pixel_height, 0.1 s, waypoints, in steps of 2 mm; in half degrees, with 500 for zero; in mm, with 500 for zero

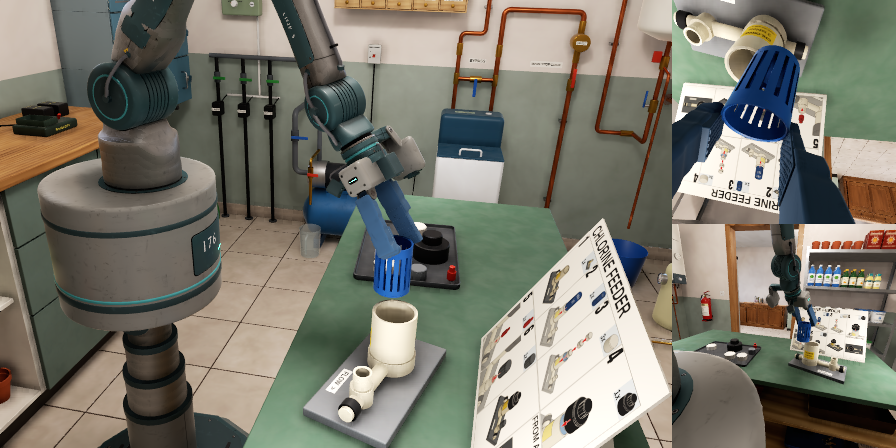R 130 372 800, 51 79 -33, 55 0 84, 58. Camera 1386, 1 40 92, 100 -3 0

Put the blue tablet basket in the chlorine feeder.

R410243508499500501491
